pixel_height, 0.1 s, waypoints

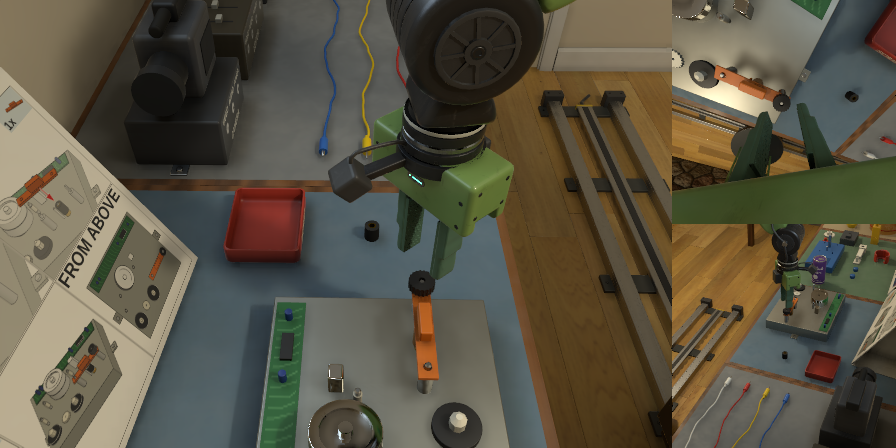R 78 428 377, 0 100 0, -62 0 79, 33. Base. Camera 540, -1 71 70, 100 1 0

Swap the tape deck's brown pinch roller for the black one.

R423257113500500500500 B500500500
